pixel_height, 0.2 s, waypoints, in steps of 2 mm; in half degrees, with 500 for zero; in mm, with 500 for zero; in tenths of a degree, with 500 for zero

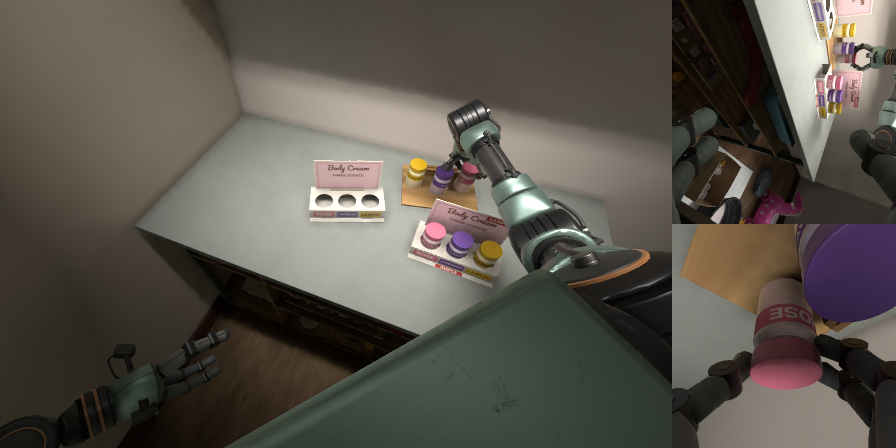R 395 587 623, 43 87 26, -53 1 85, 42, tips 0 -29 145, 12 29 146, -12 30 146. L -214 545 113, 69 47 55, 40 -88 24, 100, tips 0 59 145, 12 -58 147, -12 -58 147. Base. Camera 1464, 0 81 59, 100 0 0

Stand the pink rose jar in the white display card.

R474159456500500500485t500522493i500482495m500482495 L214352459500500500501t500500500i500500500m500500500
